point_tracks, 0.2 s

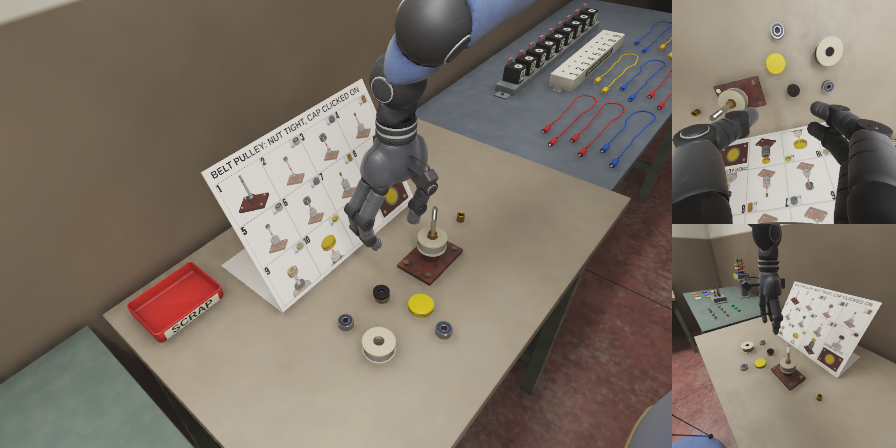R 96 0 831, 5 73 68, -86 38 -35, 67, tips 0 -45 177, 15 44 178, -15 44 178. Base. Camera 743, -7 -74 -67
0: (393.6, 165.9, 0.750)
1: (411.8, 213.6, 0.846)
2: (370.1, 233.1, 0.816)
3: (0.000, -0.045, 0.177)
4: (0.015, 0.044, 0.178)
5: (-0.015, 0.044, 0.178)
base: (0.000, 0.000, 0.000)

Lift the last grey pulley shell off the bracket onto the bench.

0: (417.3, 146.8, 0.770)
1: (433.3, 195.2, 0.866)
2: (393.0, 214.0, 0.836)
3: (0.000, -0.046, 0.177)
